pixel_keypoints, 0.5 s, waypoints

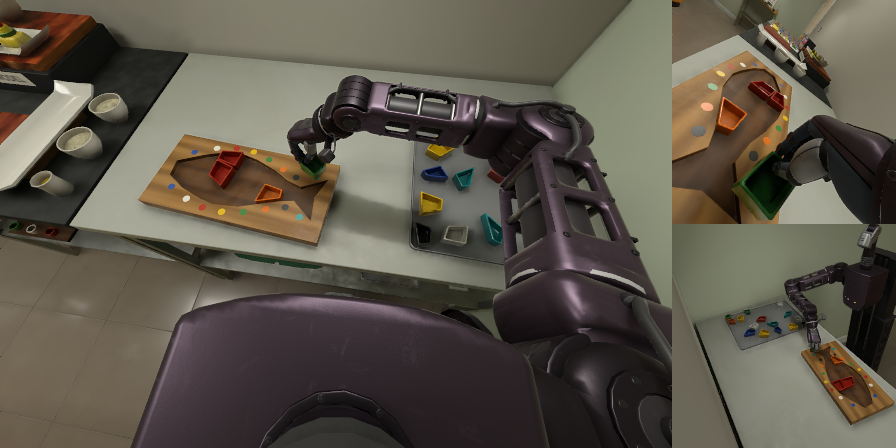R -74 -152 523, -6 39 92, -88 -45 13, 0, tips 12 34 104, 20 45 105, 5 44 105, -9 36 47, -18 35 43. Base. Camera 502, 0 -41 -91

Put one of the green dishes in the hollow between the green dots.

R404336524425401519415398515t501514494i499493498m500493496r500500500l501499501 B500500500
